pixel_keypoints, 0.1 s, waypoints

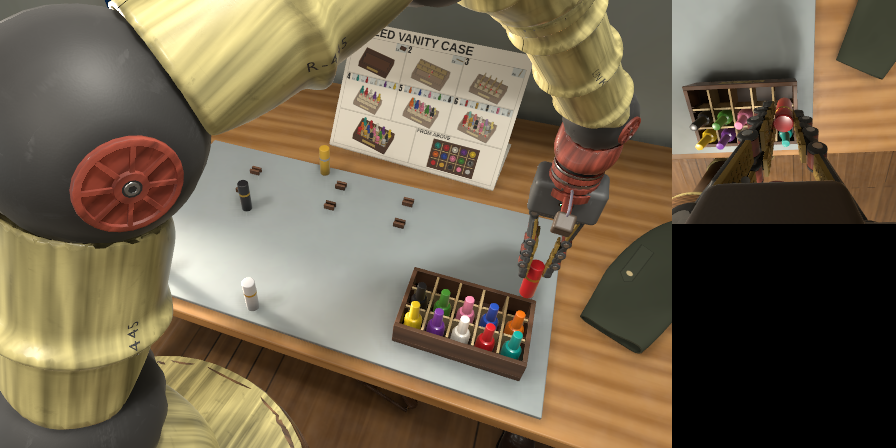R 318 61 820, 1 69 72, 93 25 -26, 22. Base. Camera 820, -1 -69 -72

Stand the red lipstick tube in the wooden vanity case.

R720483511691560506704565514 B500500500
